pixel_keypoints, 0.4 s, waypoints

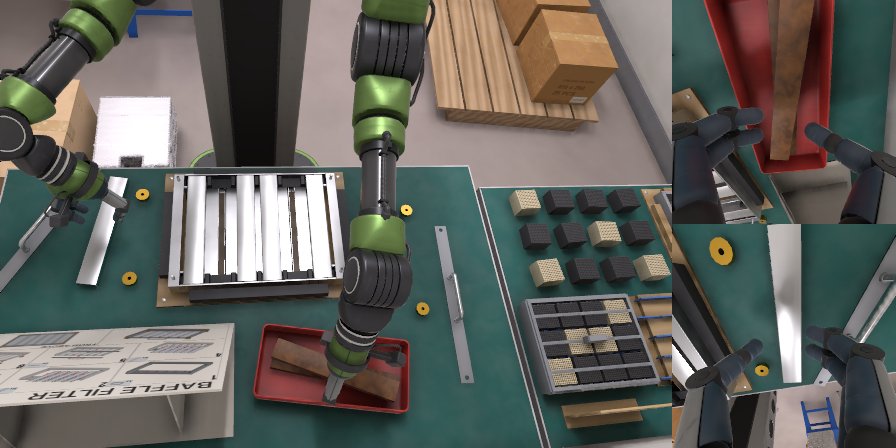R -436 -17 862, -13 45 88, -99 -9 -10, 46, tips 0 -32 145, 12 31 146, -12 31 147. L 4 232 790, -13 45 88, -30 83 -47, 40, tips 0 29 129, 12 -28 131, -12 -28 130. Base. Camera 877, 14 -45 -88

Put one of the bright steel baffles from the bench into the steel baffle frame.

R241440522283492520244486520t500500500i500500500m500500500 L536530579511591569535550569t500506504i500494504m500494504 B500500500
